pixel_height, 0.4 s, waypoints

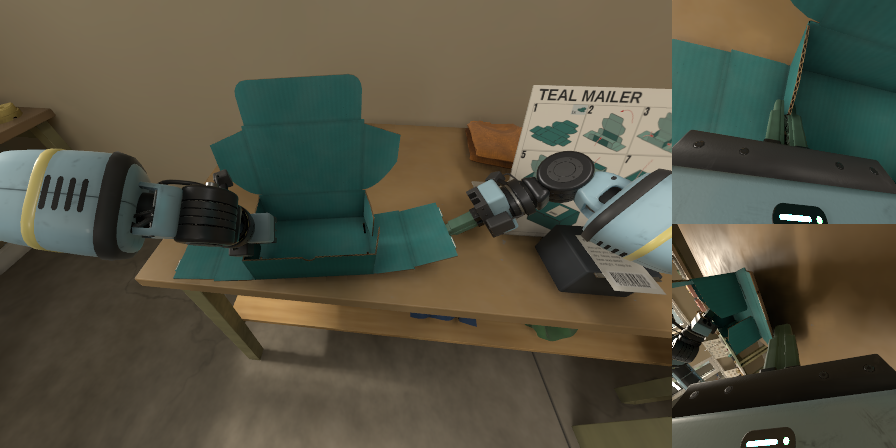R 223 393 332, -76 65 -3, 65 76 2, 0. L -162 410 333, 2 85 53, 100 -4 3, 2. Base. Head 0 48. Camera 438, 0 74 67, 100 0 0

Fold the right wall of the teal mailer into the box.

R432214097500500498520 L260237026501500505501 B500500500
